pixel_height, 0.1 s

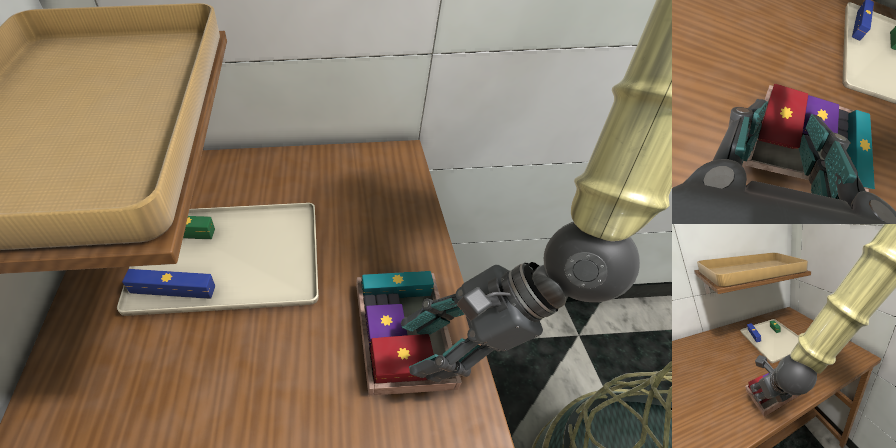R 116 549 267, -64 77 -4, -6 0 100, 54. Camera 615, -1 75 67, 100 1 0

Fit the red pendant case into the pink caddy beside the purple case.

R424348060500500500492
